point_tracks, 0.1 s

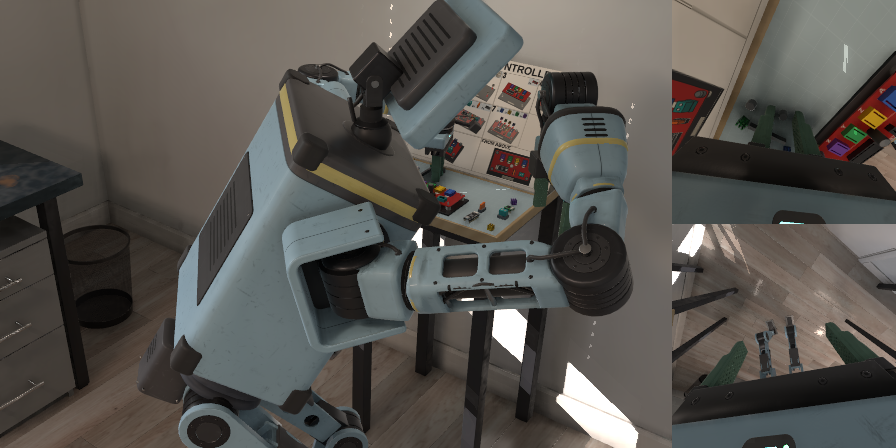R 352 -13 1381, 0 88 48, 12 48 -87, 110. L 257 -127 2144, 0 88 48, -33 46 -83, 26. Base. Camera 1757, 0 -88 -48
0: (560.5, 147.5, 1.323)
1: (538.0, 197.2, 1.438)
2: (565.6, 234.7, 1.324)
10: (439.1, 128.8, 2.086)
11: (434.3, 176.6, 2.125)
12: (438.5, 169.3, 2.163)
base: (0.000, 0.000, 0.000)

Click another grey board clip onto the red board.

10: (439.1, 128.8, 2.086)
11: (435.1, 175.3, 2.132)
12: (437.8, 170.6, 2.156)
